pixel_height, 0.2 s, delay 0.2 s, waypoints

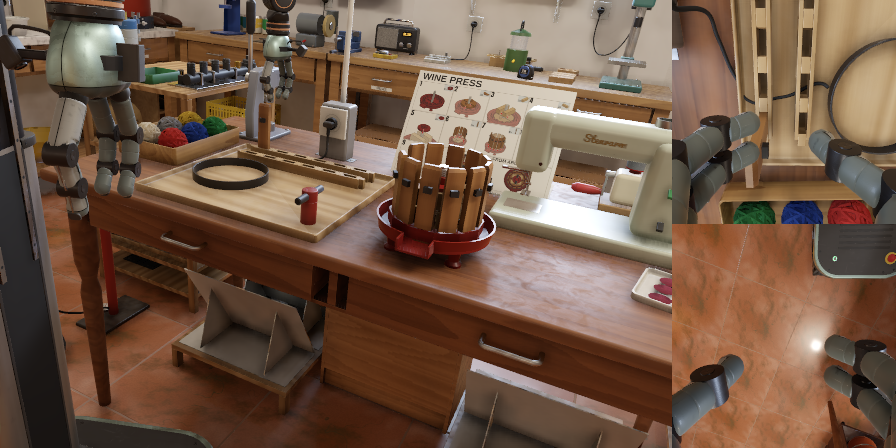R -208 191 469, -1 100 -9, 6 9 99, 54, tips 0 -36 145, 12 35 146, -12 35 146. L -136 274 1426, 1 100 0, -49 0 -87, 33, tips 0 26 146, 12 -24 147, -12 -25 147. Base. Camera 470, 3 41 91, 100 -8 0

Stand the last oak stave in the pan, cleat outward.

R095189279500500500501t500500501i500500500m500500500 L263094179501495500501t500500500i500500500m500500500 B501500500
